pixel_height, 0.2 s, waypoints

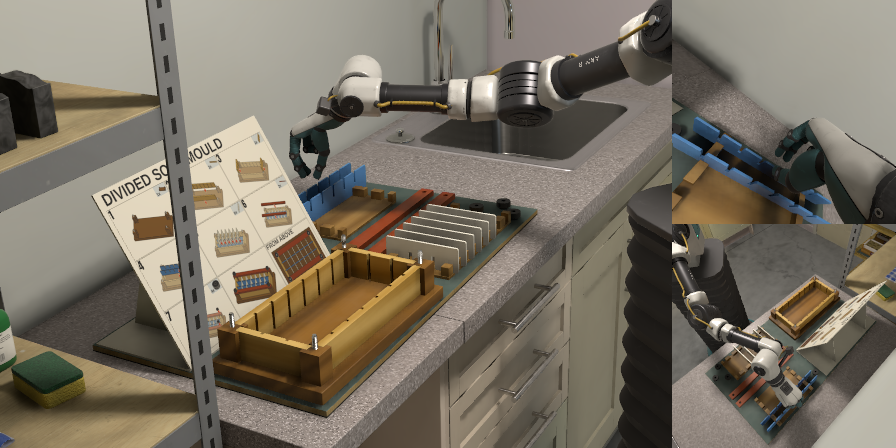R -89 717 1961, -4 100 2, -86 -4 51, 12, tips 15 33 124, 23 60 125, 6 61 125, -10 40 66, -22 39 59. Base. Camera 815, -2 39 92, 100 6 0

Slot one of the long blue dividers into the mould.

R309173090500500500501t500500500i500500500m500500500r500500500l500500500 B500500500
